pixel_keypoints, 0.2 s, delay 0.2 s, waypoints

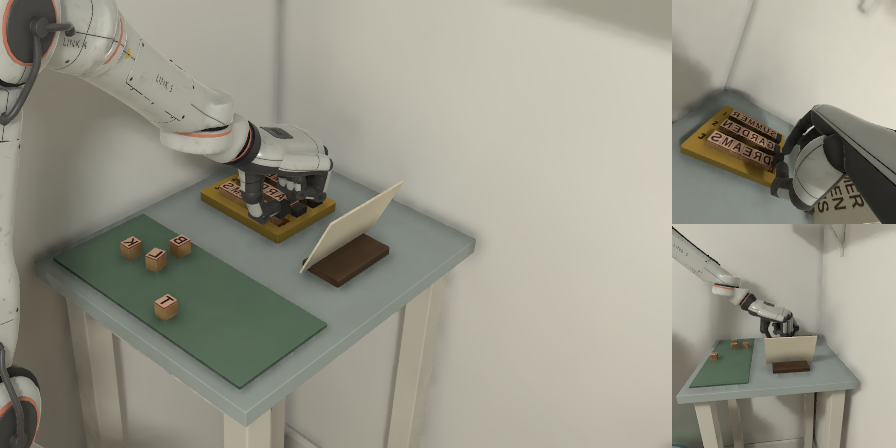R -76 -24 1332, 5 71 70, 73 -50 46, 7, tips 24 46 155, 25 84 157, 9 64 89, -14 61 80, -31 59 73. Camera 769, 6 -83 -55

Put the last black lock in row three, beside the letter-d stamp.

R441394504445488505454478503t500505498i500495497m500500500r499500500l501500501
